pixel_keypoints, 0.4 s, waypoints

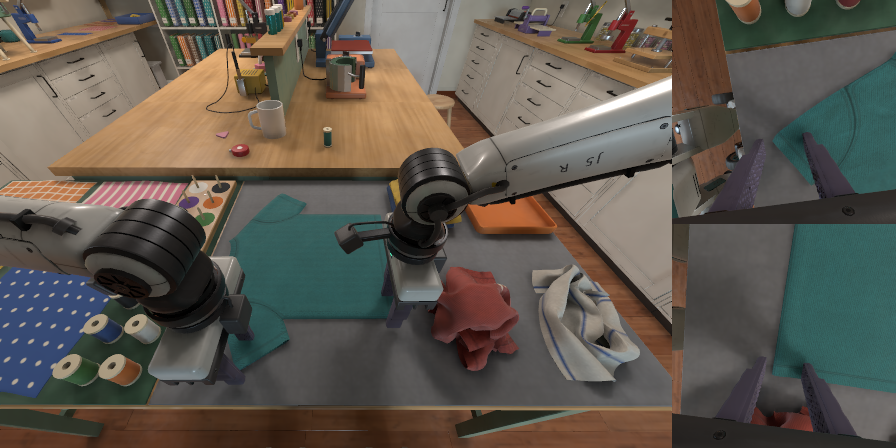R 97 143 438, 0 70 71, -1 -71 70, 47. L -147 201 382, 0 70 71, -1 -71 70, 50. Base. Head 0 46. Camera 1258, 0 -70 -72

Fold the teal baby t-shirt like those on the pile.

R566564513556650512550596510 L380649521411662516400735518 B500500500 E500501
